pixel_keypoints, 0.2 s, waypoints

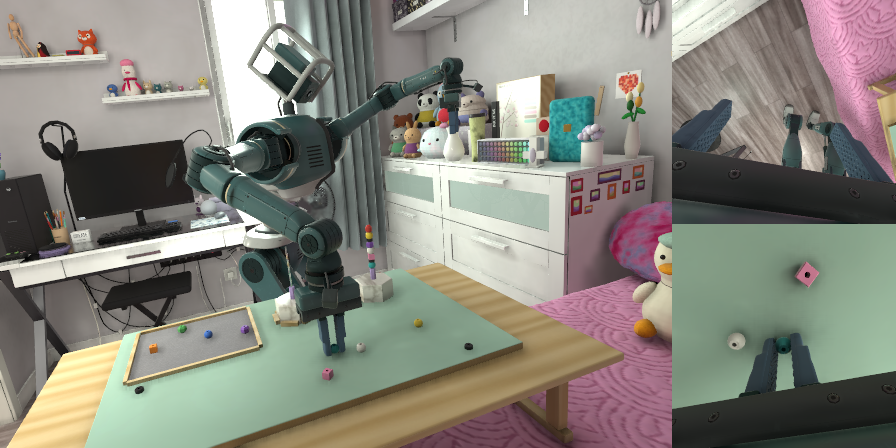R -4 226 750, 11 97 23, -94 18 -30, 16. L 418 -334 1429, 11 97 24, -35 26 -90, 110. Base. Camera 1197, -11 -97 -24

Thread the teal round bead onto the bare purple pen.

R482559514495646510485650517 L615305500 B500500500
